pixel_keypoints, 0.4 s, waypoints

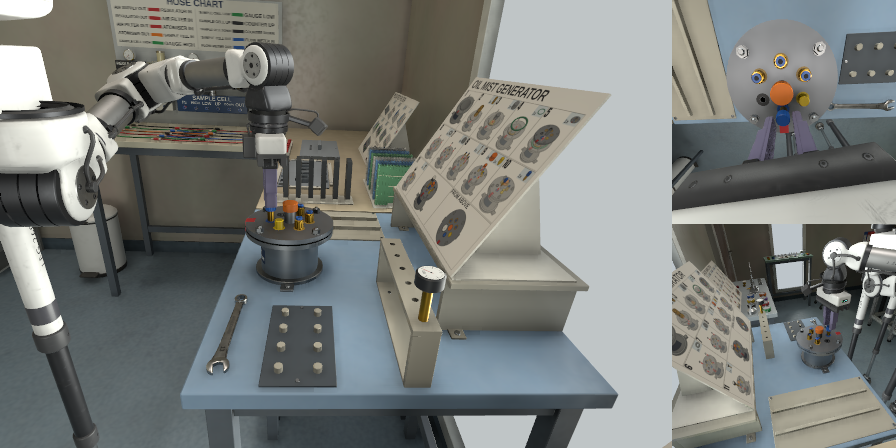R -120 -48 692, -5 91 40, 23 40 -89, 24. Camera 1237, 5 -92 -40

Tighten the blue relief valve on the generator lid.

R433355498424451481444457515
